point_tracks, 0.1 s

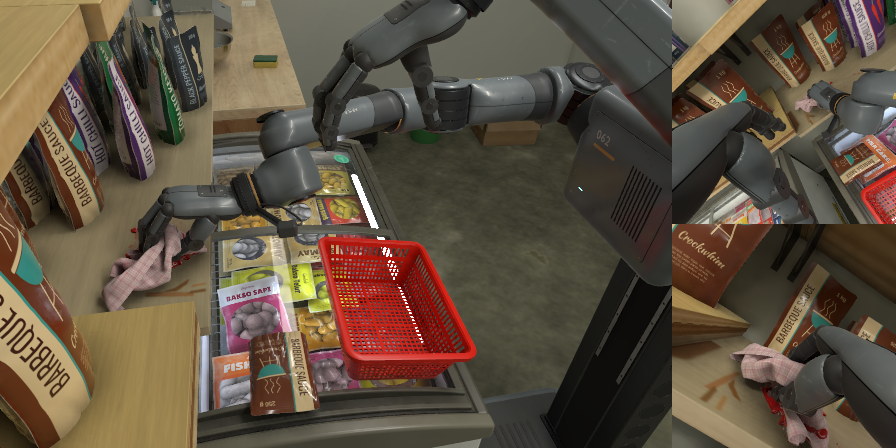R -251 44 706, -61 75 25, -74 -41 -53, 1, tips 17 39 123, 24 57 125, 6 56 126, -13 48 121. L 46 -110 533, -1 79 61, 98 -11 15, 96, tips 17 13 122, 29 -106 123, 6 -107 125, -18 -107 121. Camera 1637, 1 -79 -61
0: (203.6, 188.6, 0.675)
1: (164.7, 256.6, 0.711)
2: (151.0, 251.0, 0.700)
3: (0.017, 0.039, 0.123)
4: (0.024, 0.057, 0.125)
5: (0.006, 0.056, 0.126)
6: (-0.013, 0.048, 0.121)
10: (386.1, 0.7, 0.460)
11: (429.9, 115.9, 0.542)
12: (324.9, 124.2, 0.525)
13: (0.017, 0.013, 0.122)
14: (0.029, -0.106, 0.123)
15: (0.006, -0.107, 0.125)
16: (-0.018, -0.107, 0.121)

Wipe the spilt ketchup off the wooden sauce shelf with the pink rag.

0: (202.9, 186.8, 0.682)
1: (165.4, 253.8, 0.721)
2: (152.4, 248.4, 0.710)
3: (0.023, 0.076, 0.103)
4: (0.022, 0.034, 0.115)
5: (0.006, 0.040, 0.118)
10: (385.9, 1.3, 0.460)
11: (429.7, 116.4, 0.542)
12: (324.7, 124.8, 0.524)
